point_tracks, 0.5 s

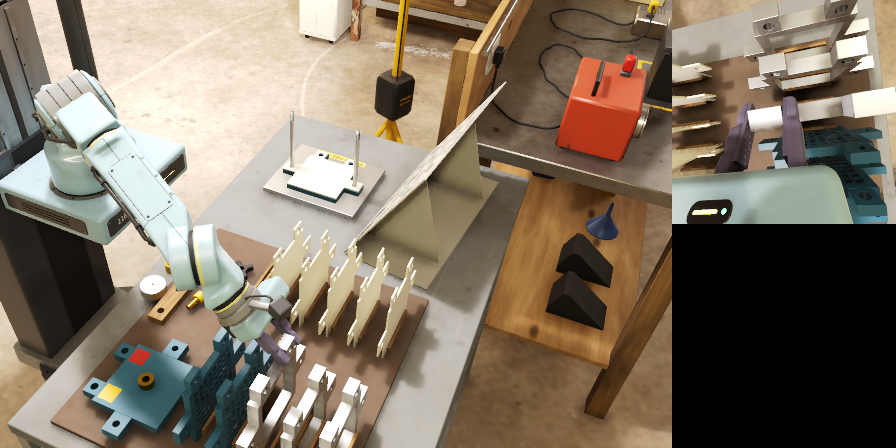R -79 190 951, 59 75 30, -39 59 -71, 27. Base. Camera 962, 4 -75 -66
0: (228.8, 294.4, 0.915)
1: (288.4, 341.4, 0.967)
2: (274.1, 365.0, 0.934)
base: (0.000, 0.000, 0.000)

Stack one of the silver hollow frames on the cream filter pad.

0: (265.6, 196.9, 0.913)
1: (309.5, 260.0, 0.963)
2: (306.3, 267.4, 0.946)
